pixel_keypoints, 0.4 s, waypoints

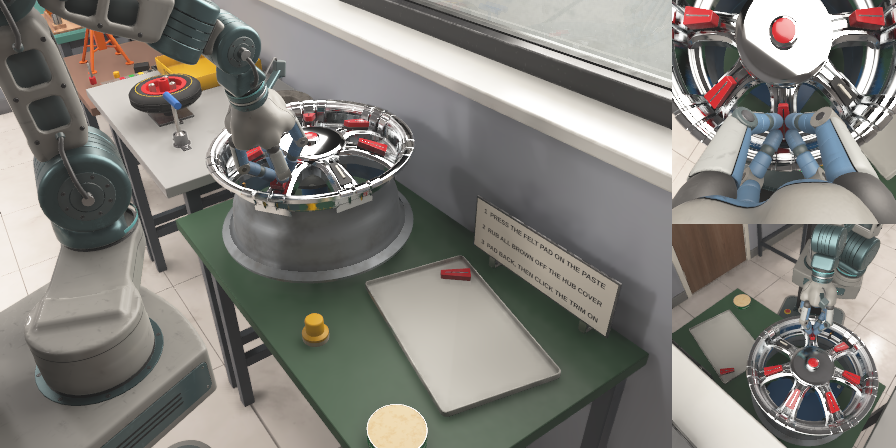R -97 -93 1049, 19 58 79, 41 68 -60, 12, tips 0 -15 157, 16 0 157, 0 15 157, -16 0 157. Base. Camera 747, -7 -81 -58

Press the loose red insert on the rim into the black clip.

R421330489433387504450433474t500473499i528500500m500529500r471500500 B500500500
